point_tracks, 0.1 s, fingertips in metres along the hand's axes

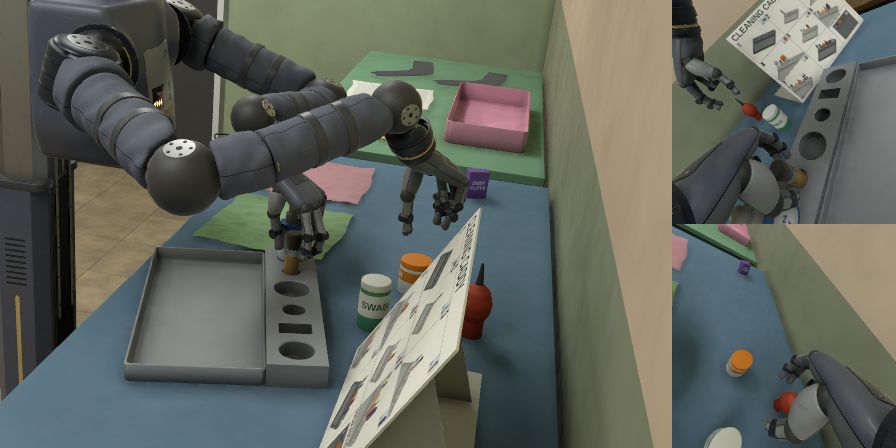R 137 -2 1381, -9 92 37, 79 -16 60, 55, tips 15 11 124, 24 82 125, 6 82 125, -10 40 66, -21 40 59. L -70 38 1473, -6 93 36, -82 -26 52, 41, tips 15 -19 124, 24 -74 125, 7 -75 126, -10 -41 65, -22 -40 57. Base. Camera 669, 9 -92 -37
0: (434.8, 146.8, 1.336)
1: (406.1, 225.7, 1.358)
2: (442.0, 217.9, 1.403)
3 thumb: (0.015, 0.011, 0.124)
4 index: (0.024, 0.082, 0.125)
5 middle: (0.006, 0.082, 0.125)
6 ring: (-0.010, 0.040, 0.066)
7 little: (-0.021, 0.040, 0.059)
10: (295.3, 176.6, 1.429)
11: (277.5, 241.3, 1.489)
12: (306.9, 251.3, 1.457)
13 thumb: (0.015, -0.019, 0.124)
14 index: (0.024, -0.074, 0.125)
15 middle: (0.007, -0.075, 0.126)
16 ring: (-0.010, -0.041, 0.065)
17 little: (-0.022, -0.040, 0.057)
base: (0.000, 0.000, 0.000)

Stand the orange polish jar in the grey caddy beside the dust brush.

0: (435.0, 146.1, 1.337)
1: (405.0, 225.2, 1.358)
2: (443.3, 216.9, 1.405)
3 thumb: (0.015, 0.007, 0.124)
4 index: (0.024, 0.086, 0.125)
5 middle: (0.006, 0.086, 0.125)
6 ring: (-0.010, 0.040, 0.065)
10: (297.6, 151.8, 1.415)
11: (279.4, 218.2, 1.475)
12: (309.2, 227.8, 1.443)
16 ring: (-0.010, -0.041, 0.066)
17 little: (-0.022, -0.040, 0.059)
